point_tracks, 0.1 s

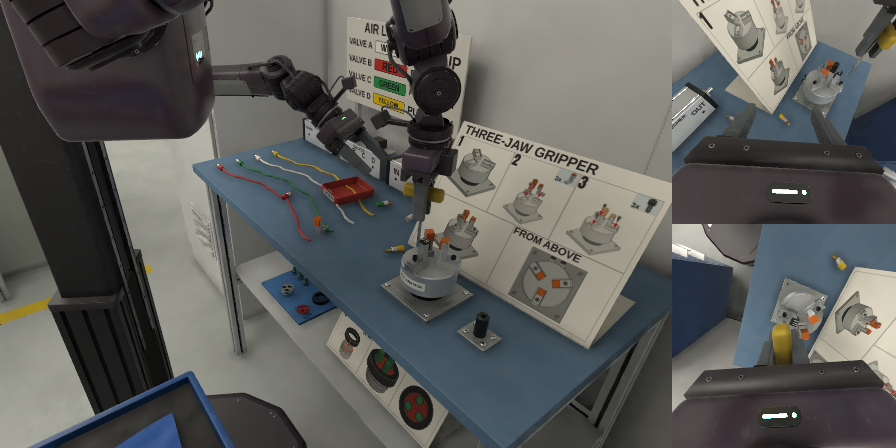R 147 -24 769, 1 86 51, 48 -45 75, 17. L 79 -132 952, 71 70 1, -45 46 -77, 80. Base. Camera 581, 0 -86 -51
0: (427.6, 142.3, 0.707)
1: (417.1, 213.9, 0.755)
2: (424.4, 204.5, 0.783)
10: (331.9, 120.5, 0.951)
11: (362.7, 169.4, 0.914)
12: (380.8, 152.6, 0.990)
base: (0.000, 0.000, 0.000)

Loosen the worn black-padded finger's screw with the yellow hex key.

0: (441.7, 134.3, 0.679)
1: (430.9, 206.7, 0.733)
2: (435.4, 201.8, 0.748)
10: (332.9, 120.6, 0.946)
11: (363.6, 169.9, 0.912)
12: (381.1, 153.8, 0.984)
